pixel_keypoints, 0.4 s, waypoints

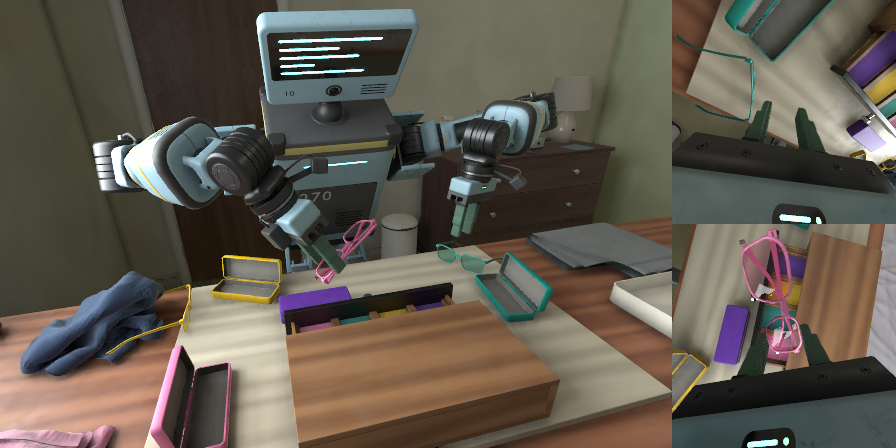R -14 60 554, 55 70 46, 55 11 -83, 45. L 289 12 778, -10 92 37, -78 16 -61, 34. Base. Camera 1277, -5 -92 -39

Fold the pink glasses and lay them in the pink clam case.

R427495457463569466465604465 L640453553630528558639517557 B500500500
